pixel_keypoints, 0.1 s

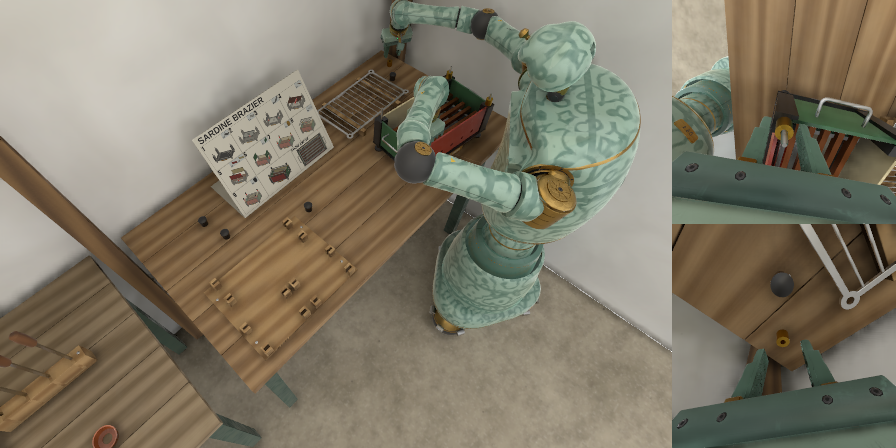R 229 -697 1630, -4 30 95, -96 25 -12, 44. L 262 -245 1244, 4 52 85, -62 -66 43, 34. Base. Camera 1912, -4 -52 -85

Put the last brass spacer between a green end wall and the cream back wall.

R559218521561248520546252520 L590325476578363478591379478 B500500500
